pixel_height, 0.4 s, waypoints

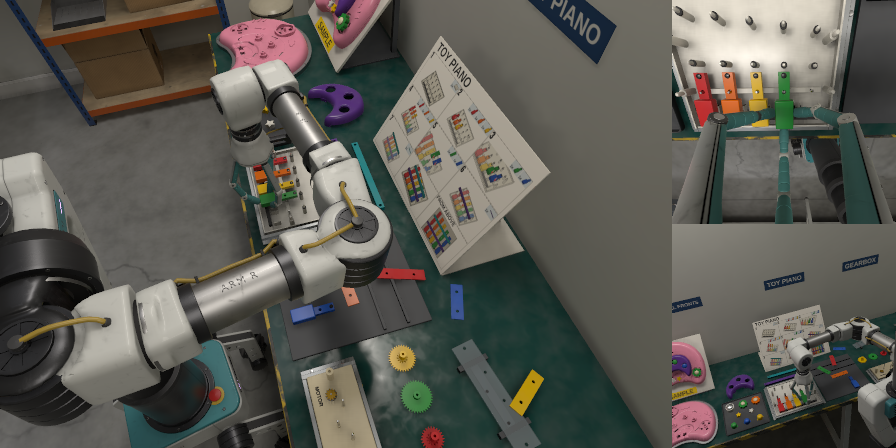R -197 771 624, 0 100 1, -27 1 -96, 29, tips 0 -21 199, 19 11 199, -17 10 199. Base. Camera 812, -4 82 58, 100 5 0

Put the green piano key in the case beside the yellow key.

R266200032500500500486t500504499i493494498m505498499
